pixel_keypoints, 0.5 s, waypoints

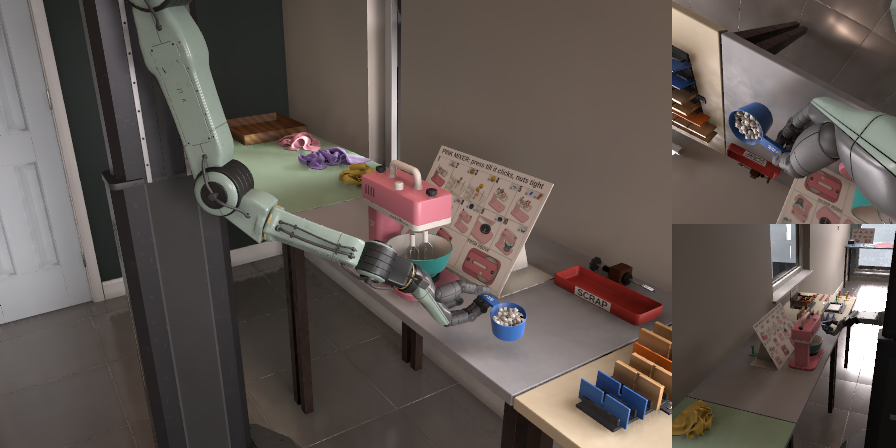R 313 154 1298, 96 -18 23, 7 92 40, 2, tips 21 44 148, 30 67 149, 8 63 148, -13 51 67. Base. Camera 1549, -3 -92 -39

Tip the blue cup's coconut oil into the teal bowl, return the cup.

R606636471646611505645621501t501534485i497483494m499489494r500500500 B500500500
